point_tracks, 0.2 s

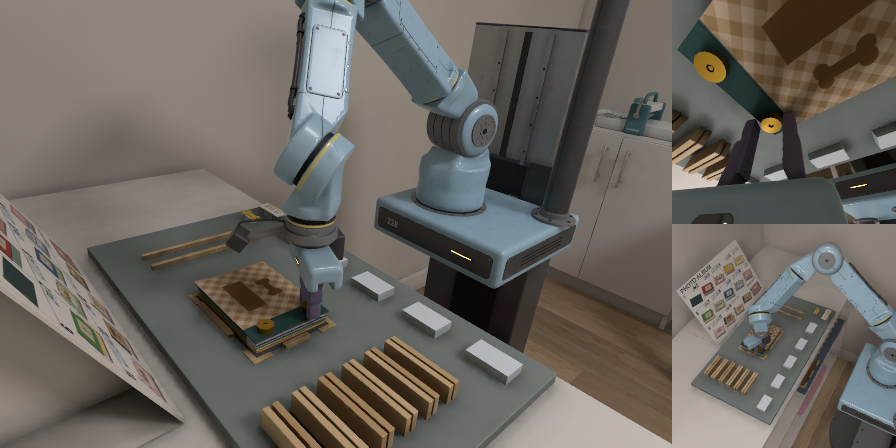R -39 98 636, -7 91 41, -30 -41 86, 28. Base. Camera 410, 6 -91 -41
0: (310.3, 214.1, 0.587)
1: (310.8, 304.3, 0.615)
2: (302.0, 285.3, 0.656)
base: (0.000, 0.000, 0.000)

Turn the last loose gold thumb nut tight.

0: (306.7, 214.7, 0.584)
1: (313.0, 304.0, 0.616)
2: (293.5, 287.3, 0.650)
